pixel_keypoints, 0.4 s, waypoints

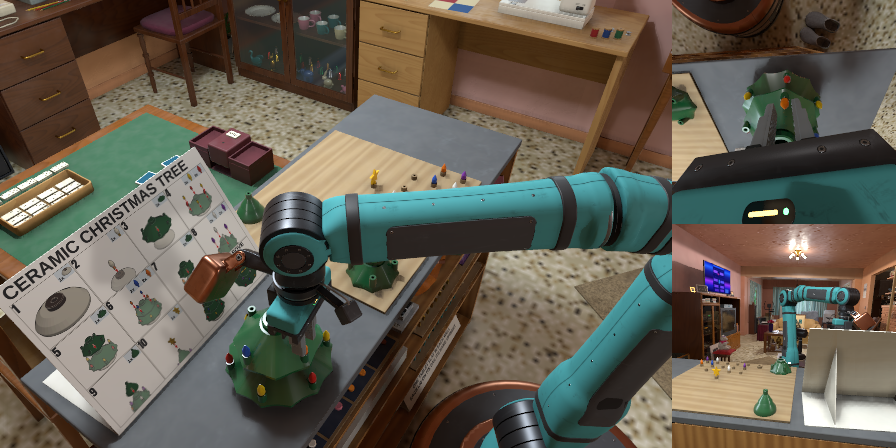R -49 178 788, 0 74 67, -41 62 -67, 22. Camera 812, -1 -74 -67

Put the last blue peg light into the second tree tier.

R487533548494598543484626543
